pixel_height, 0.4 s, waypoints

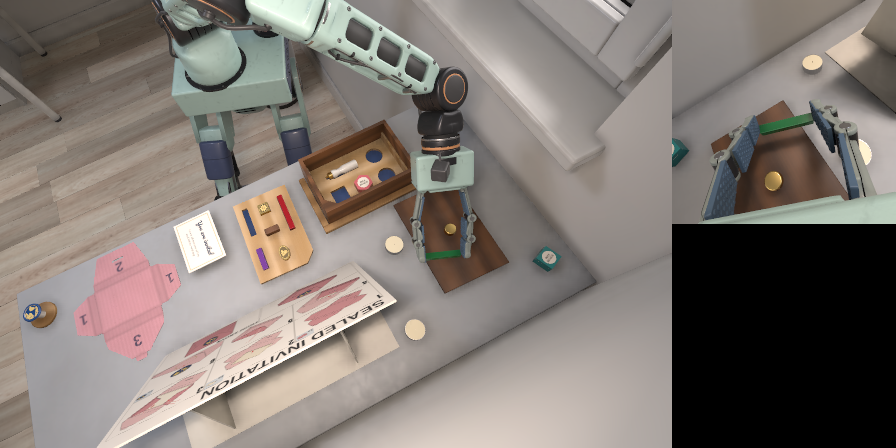R 138 670 226, 6 68 -73, -100 -1 -9, 69. Base. Camera 748, -9 92 39, 100 9 0

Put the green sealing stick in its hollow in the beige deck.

R364220100496554501492 B500500500
